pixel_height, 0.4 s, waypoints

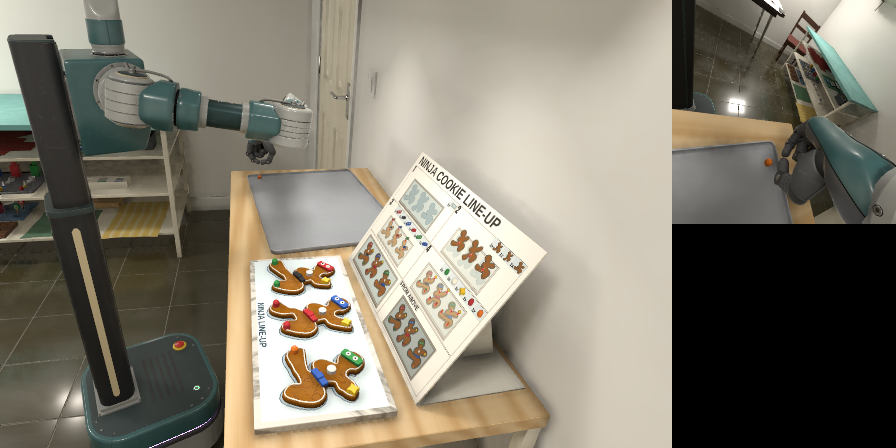R -221 503 1353, -1 100 0, -93 -1 37, 0, tips 18 38 106, 19 55 108, 6 43 74, -10 40 66, -21 39 60. Base. Camera 554, 2 46 89, 100 -5 0

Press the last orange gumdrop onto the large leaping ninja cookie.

R260169032500499500500t500500500i500500500m500500500r500500499l501500500
